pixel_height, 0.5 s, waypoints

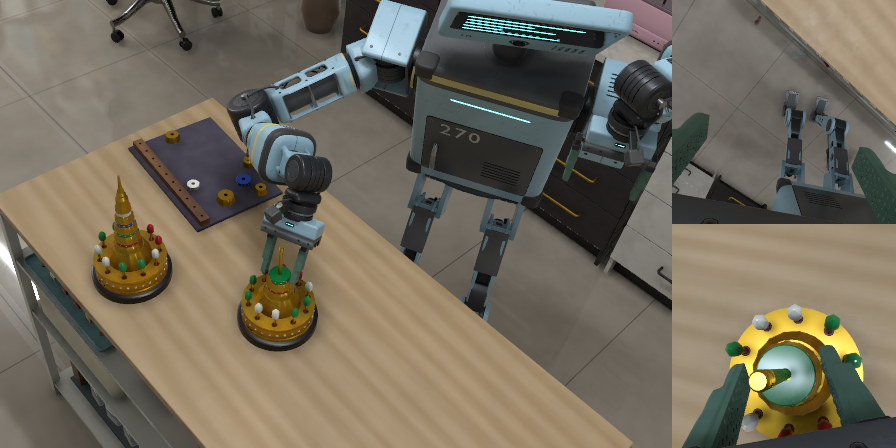R -4 1202 1013, -20 86 -46, -91 1 41, 54. L 560 928 1033, 0 100 0, -94 0 34, 110. Base. Camera 1356, 6 72 69, 100 -9 0

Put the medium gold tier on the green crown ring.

R274236174500499500504 L600182427 B500500500
